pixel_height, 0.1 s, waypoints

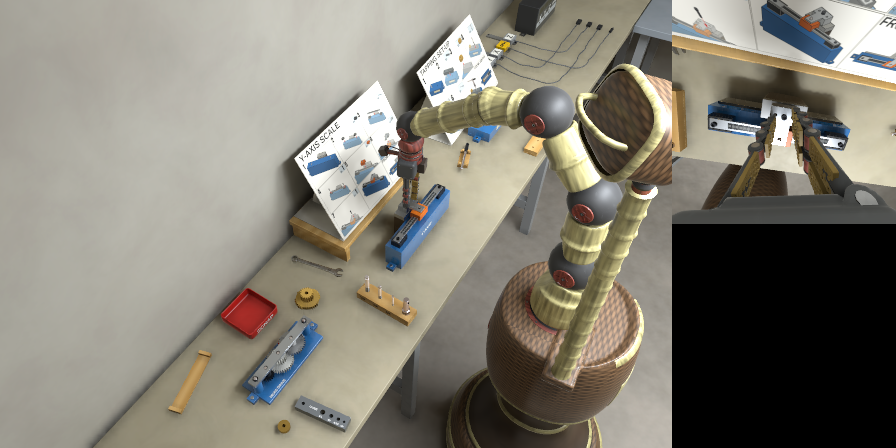R 131 1329 1267, 0 100 1, 37 -1 93, 25. Base. Camera 1472, -5 75 66, 100 7 0

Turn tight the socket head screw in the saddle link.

R408196144500438500500 B500499500
